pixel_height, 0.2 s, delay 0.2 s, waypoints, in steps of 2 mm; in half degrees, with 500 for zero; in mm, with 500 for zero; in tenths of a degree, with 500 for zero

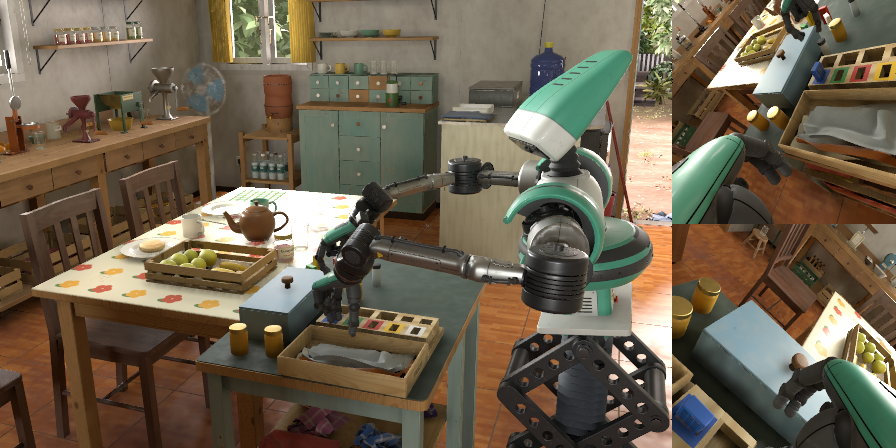R -14 641 1696, 0 100 1, -97 -1 22, 36, tips 15 22 124, 24 72 125, 7 72 125, -10 40 66, -21 39 60. L 1 591 1269, 1 100 1, 48 0 -88, 57, tips 15 -11 124, 24 -83 125, 6 -83 125, -10 -40 66, -22 -39 59. Base. Camera 1594, -1 29 96, 100 2 0

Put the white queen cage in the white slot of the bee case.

R341254478500475499501t500500500i500500500m500500500r500500499l500500500 L342321502500500500499t500500500i500500500m500500500r500499500l501500499 B500499500
